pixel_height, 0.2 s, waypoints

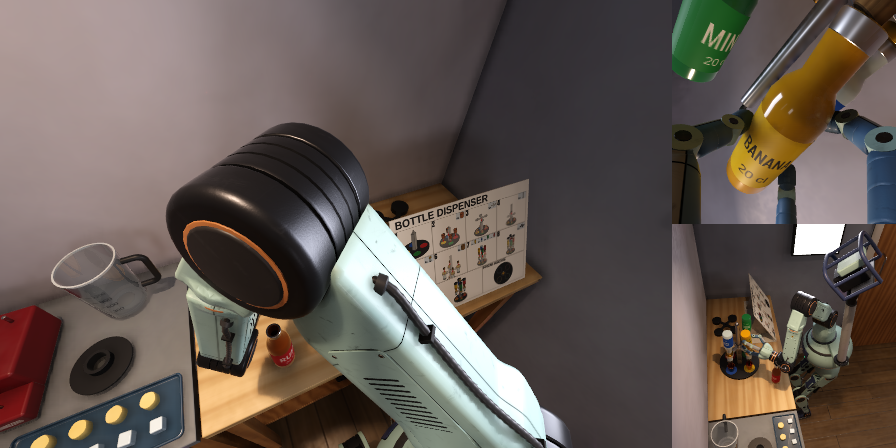R -116 406 393, 21 -19 96, -95 19 25, 62, tips 0 -38 147, 33 22 147, -33 23 147. Base. Camera 712, 0 73 68, 100 0 0

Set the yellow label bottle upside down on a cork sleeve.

R280218305500500500485t500524492i490482496m509482496 B500500500
